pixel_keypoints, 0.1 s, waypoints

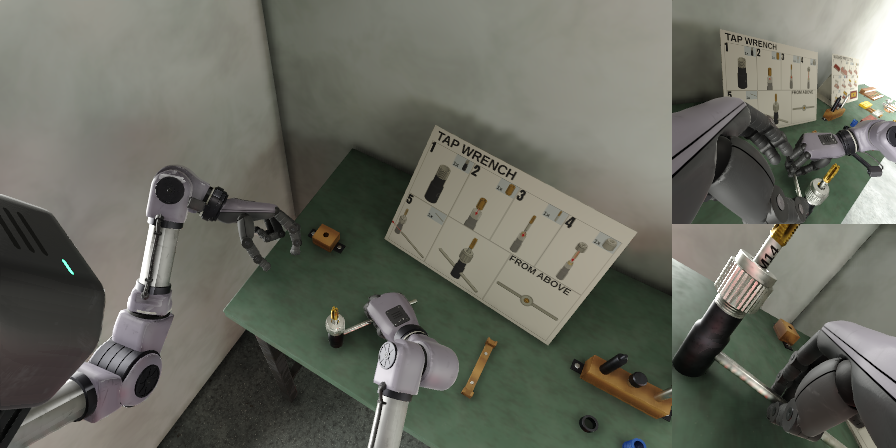R 82 198 1032, -11 23 97, -44 -88 16, 4, tips 15 35 124, 21 55 125, 5 54 126, -12 43 56, -28 40 51. L -103 58 899, 44 89 12, -85 45 -27, 44, tips 15 -17 124, 23 -76 125, 5 -76 125, -11 -40 66, -27 -38 59. Base. Camera 1011, -2 -54 -84

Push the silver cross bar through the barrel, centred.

R538643494530652495526640494t501515495i499493497m500492496r500500500l500499501 L413460500428559500458535500t500500500i500499500m500500500r500500500l500500500 B500500500
